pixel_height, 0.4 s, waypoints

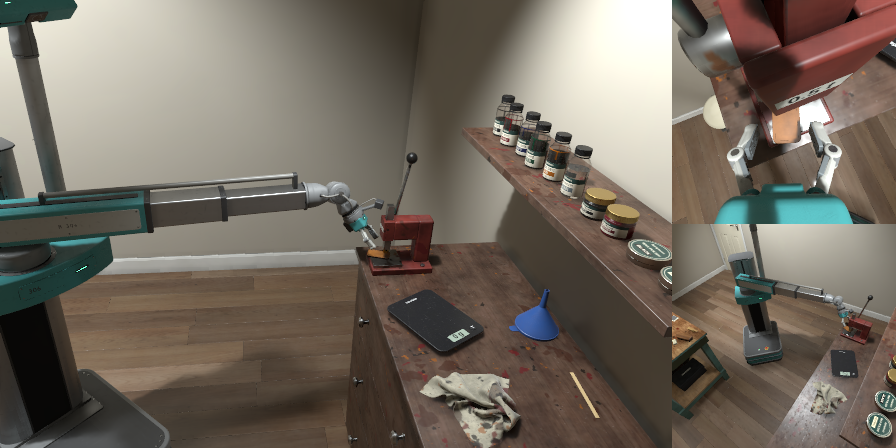R 161 865 1451, 63 76 -13, -20 0 -98, 54. Camera 942, 2 49 87, 100 -5 0

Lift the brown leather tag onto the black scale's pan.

R373246057500500498500
